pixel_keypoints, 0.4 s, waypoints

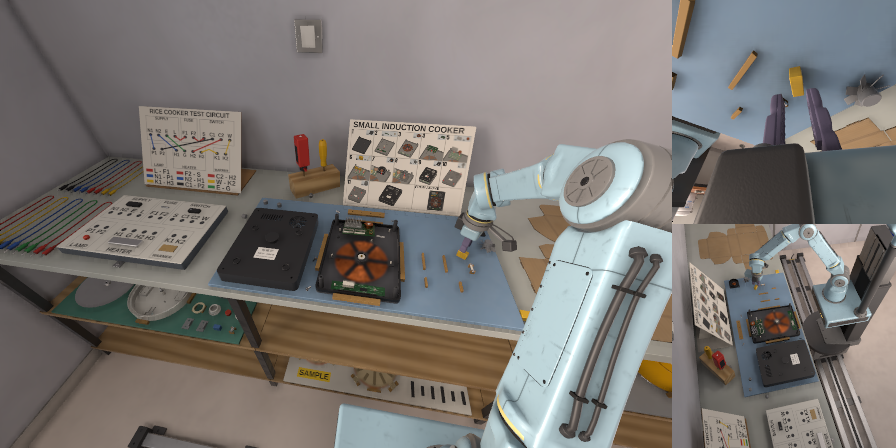R 361 65 729, 0 75 66, 68 -48 55, 23. Base. Camera 598, 0 -74 -67

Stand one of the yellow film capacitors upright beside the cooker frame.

R639494535622544539626538522
